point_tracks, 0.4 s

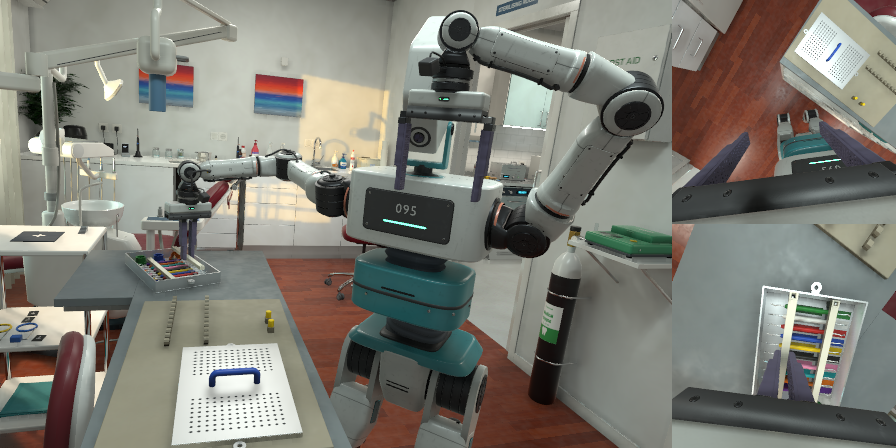R -458 95 1410, -9 97 21, -77 7 -63, 13. L 178 -63 810, -9 97 22, -86 -18 48, 128. Base. Camera 497, 9 -97 -21
0: (187.2, 215.9, 1.385)
1: (191.6, 253.4, 1.421)
2: (181.2, 254.5, 1.400)
10: (444.8, 118.3, 0.784)
11: (396.7, 181.8, 0.845)
12: (477.6, 194.0, 0.774)
base: (0.000, 0.000, 0.000)

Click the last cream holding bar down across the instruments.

0: (187.3, 217.6, 1.386)
1: (189.6, 255.2, 1.418)
2: (183.2, 255.9, 1.405)
10: (444.9, 118.3, 0.784)
11: (396.8, 181.8, 0.845)
12: (477.7, 194.0, 0.774)
